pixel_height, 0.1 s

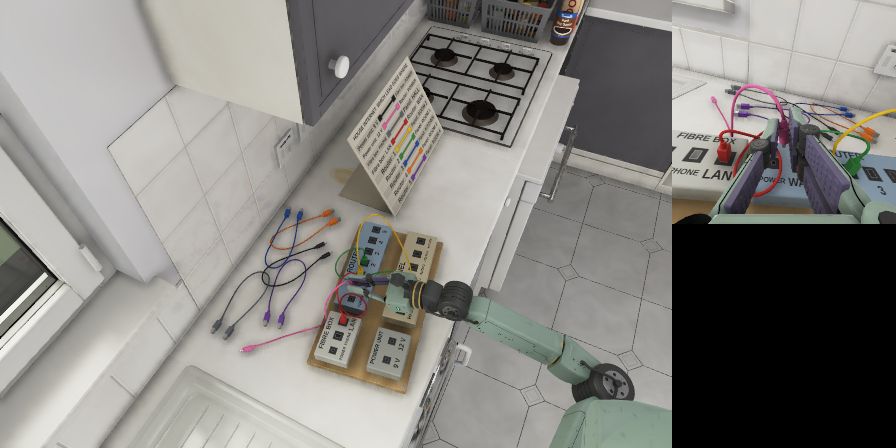R -12 1073 644, -91 23 35, 31 -17 93, 11. Base. Camera 1197, -5 79 61, 100 6 0

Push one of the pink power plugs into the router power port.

R356290096487509510490 B500500500
